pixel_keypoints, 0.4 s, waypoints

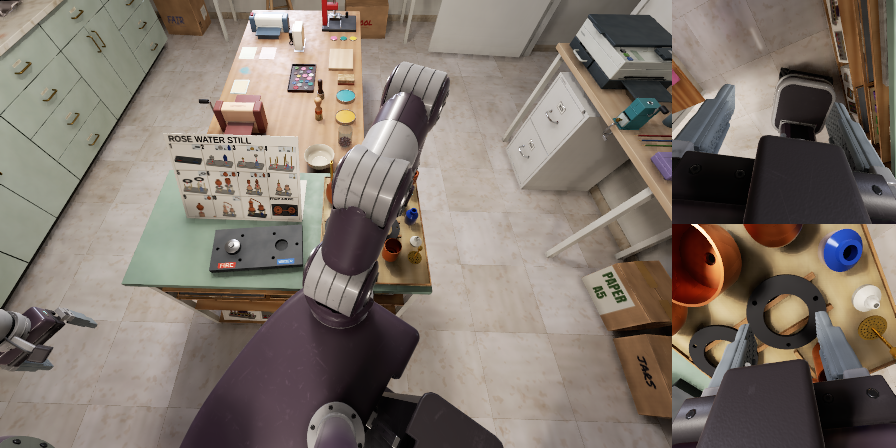R 175 -55 898, 3 43 90, 90 39 -21, 62. L -602 266 624, 0 50 86, 57 -71 41, 94. Base. Head -55 60. Camera 872, 0 -50 -87

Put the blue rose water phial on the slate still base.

R589436510569458513592476506 L179662500 B500500500
